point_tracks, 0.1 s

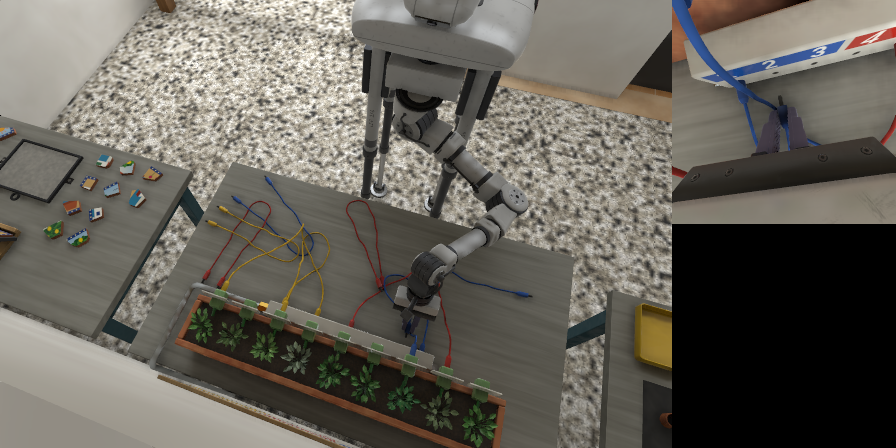R 199 280 1133, -10 78 62, -95 -27 18, 12. Base. Camera 1169, -3 -46 -89
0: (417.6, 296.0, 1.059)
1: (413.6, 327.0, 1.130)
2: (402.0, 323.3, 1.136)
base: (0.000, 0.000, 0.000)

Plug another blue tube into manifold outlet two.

0: (416.7, 298.3, 1.056)
1: (410.5, 328.5, 1.129)
2: (403.4, 326.2, 1.133)
